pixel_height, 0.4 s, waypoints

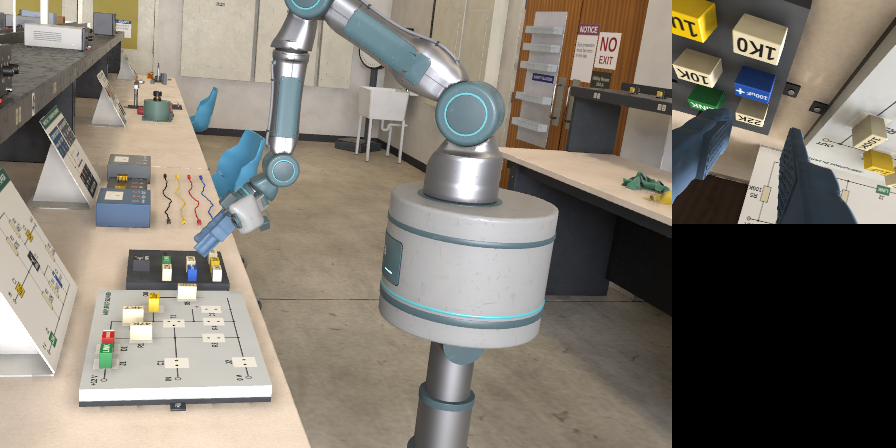R -251 489 1609, -63 76 -15, 23 0 -97, 44. Base. Camera 597, 2 24 97, 100 -9 0

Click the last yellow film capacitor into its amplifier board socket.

R217248083501501498500 B500500500
